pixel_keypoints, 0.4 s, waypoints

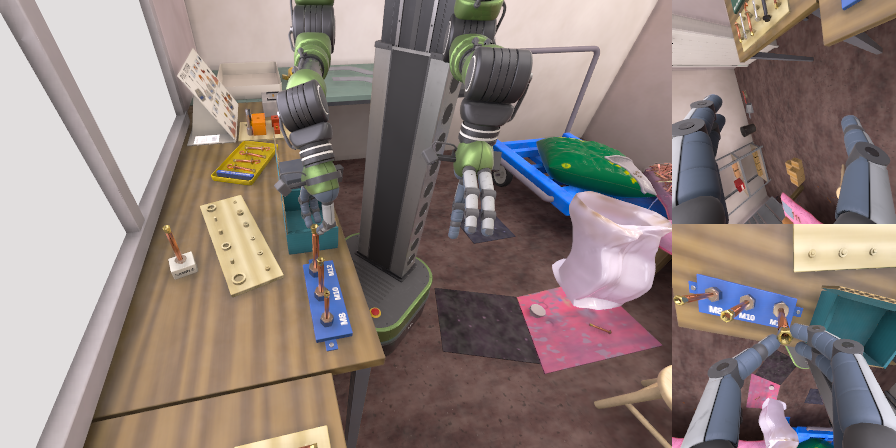R -38 1 662, -8 73 68, -51 -62 60, 13, tips 0 -13 146, 12 15 147, -12 20 147. L 213 7 521, -14 99 -7, 12 8 99, 126, tips 0 75 145, 12 -74 147, -12 -74 147. Base. Camera 601, 1 -76 -65

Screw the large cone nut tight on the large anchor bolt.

R483425515488501515470493497t500497500i500505500m500504500 L635400500
